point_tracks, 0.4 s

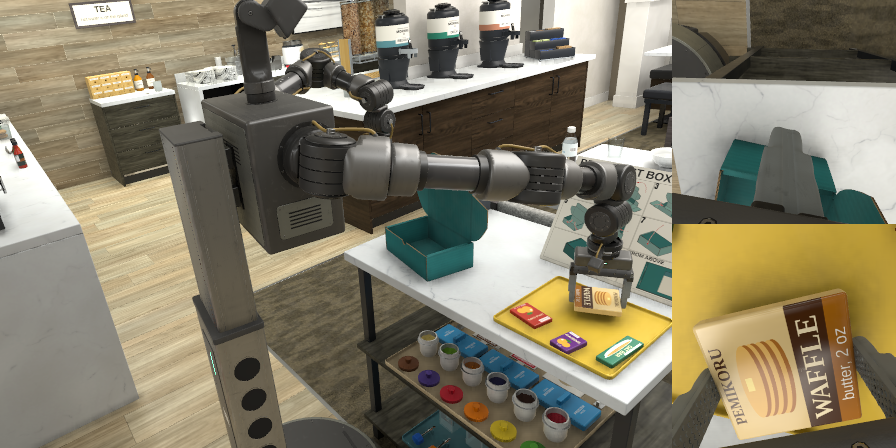R 601 172 1145, 10 91 41, -91 -8 40, 95. L 151 -124 1589, 10 91 40, 91 -25 34, 0. Base. Camera 719, -10 -91 -41
0: (602.3, 251.8, 1.096)
1: (624.6, 301.3, 1.122)
2: (568.7, 294.5, 1.168)
10: (380.2, 147.7, 1.541)
11: (385.1, 183.5, 1.593)
12: (379.6, 184.8, 1.586)
base: (0.000, 0.000, 0.000)

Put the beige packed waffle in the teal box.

0: (567.7, 226.5, 1.110)
1: (589.1, 273.7, 1.146)
2: (537.7, 272.5, 1.172)
10: (379.9, 147.7, 1.540)
11: (385.2, 183.4, 1.593)
12: (379.2, 184.9, 1.585)
